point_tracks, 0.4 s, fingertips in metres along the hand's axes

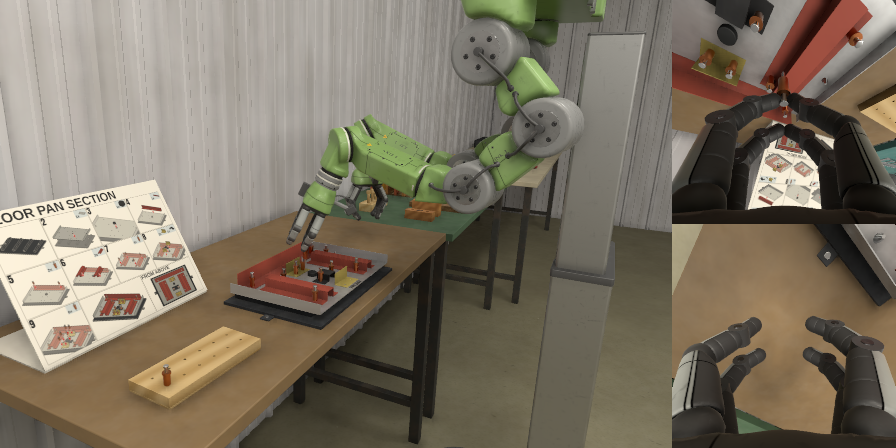R 92 -31 1552, -1 96 27, -96 6 -26, 43, tips 19 -30 147, 18 30 147, -18 29 146, -18 -29 146. L -89 41 1194, -44 87 22, 3 27 -96, 4, tips 19 9 147, 18 -11 146, -18 -5 146, -18 7 146. Base. Camera 1352, 2 -96 -27
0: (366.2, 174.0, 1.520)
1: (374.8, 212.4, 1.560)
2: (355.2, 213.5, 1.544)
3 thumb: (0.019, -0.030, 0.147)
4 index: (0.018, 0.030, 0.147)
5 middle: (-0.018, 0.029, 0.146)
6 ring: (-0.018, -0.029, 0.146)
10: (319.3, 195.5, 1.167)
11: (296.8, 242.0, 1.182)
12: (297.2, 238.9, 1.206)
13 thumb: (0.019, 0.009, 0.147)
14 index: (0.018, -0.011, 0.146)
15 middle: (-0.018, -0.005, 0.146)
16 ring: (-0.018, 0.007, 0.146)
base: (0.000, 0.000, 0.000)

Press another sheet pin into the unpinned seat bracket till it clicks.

0: (366.1, 174.0, 1.520)
1: (374.7, 212.3, 1.560)
2: (355.1, 213.5, 1.544)
3 thumb: (0.019, -0.029, 0.147)
6 ring: (-0.018, -0.028, 0.146)
10: (356.0, 201.6, 1.183)
11: (333.7, 247.3, 1.200)
12: (333.5, 244.6, 1.220)
13 thumb: (0.018, 0.005, 0.146)
14 index: (0.019, -0.004, 0.143)
15 middle: (-0.018, 0.001, 0.144)
16 ring: (-0.018, 0.000, 0.143)
